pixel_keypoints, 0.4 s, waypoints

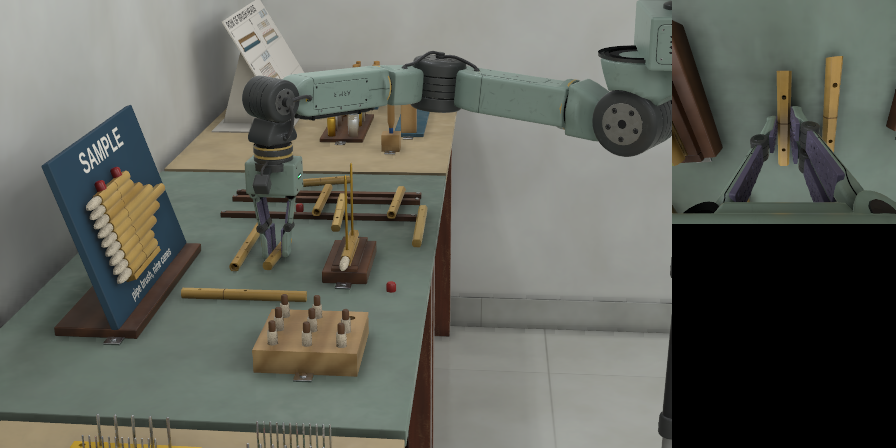R -97 35 1849, 3 95 32, -98 -5 21, 15. Base. Camera 1460, -2 -95 -32

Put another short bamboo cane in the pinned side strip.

R444386484448494484437491483
